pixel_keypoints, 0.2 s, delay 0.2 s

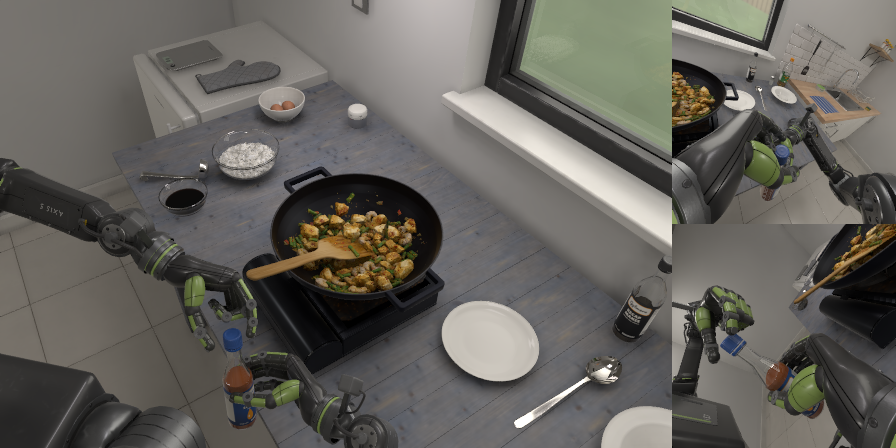R -148 244 842, -100 5 0, -3 -58 82, 38, tips 16 16 124, 20 69 125, 4 68 126, -12 68 122, -27 63 109. L -154 160 779, 31 92 -24, -93 24 -28, 27, tips 15 -17 125, 15 -76 125, 6 -43 76, -10 -40 66, -22 -39 60. Camera 984, -1 -72 -69

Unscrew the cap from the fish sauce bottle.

R478699533407744513402712496t503542485i499477492m501486495r500493498l501500500 L380538440374663500410655493t500500500i500500500m500499499r500500500l500500500
